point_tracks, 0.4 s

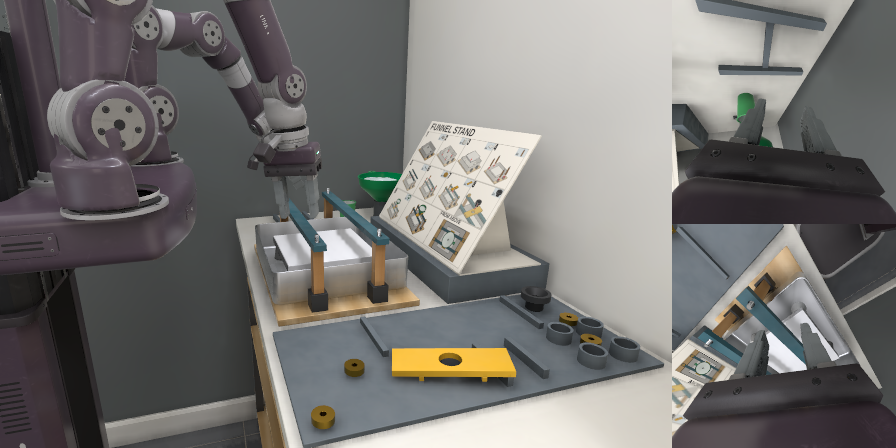R -69 -26 807, 9 92 38, -97 1 22, 46. L -125 -137 1328, 34 64 69, -40 -56 72, 50. Base. Camera 406, -1 -96 -30
0: (289.6, 145.8, 0.761)
1: (315.3, 208.9, 0.800)
2: (281.5, 209.3, 0.815)
10: (277.5, 149.1, 1.245)
11: (290.7, 173.1, 1.353)
12: (298.3, 184.3, 1.302)
base: (0.000, 0.000, 0.000)

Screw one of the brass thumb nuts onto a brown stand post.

0: (284.2, 155.4, 0.652)
1: (315.2, 230.5, 0.673)
2: (288.6, 224.7, 0.719)
10: (277.5, 149.0, 1.245)
11: (290.6, 173.0, 1.353)
12: (298.3, 184.2, 1.302)
